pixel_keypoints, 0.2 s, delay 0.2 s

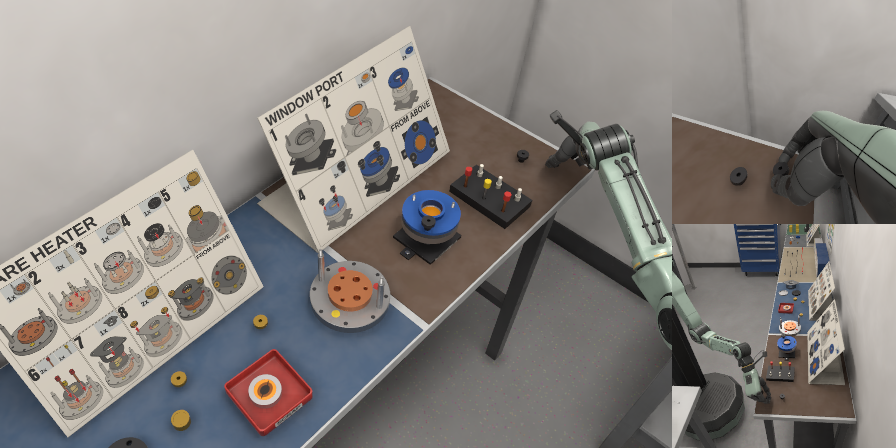R 489 -147 1408, -32 31 89, 72 -53 45, 9, tips 19 36 148, 21 75 149, 9 54 76, -14 51 67. Camera 1899, 0 -65 -76

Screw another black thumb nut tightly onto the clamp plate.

R766389504716407502721401500t503514497i501488497m500500500r500500500
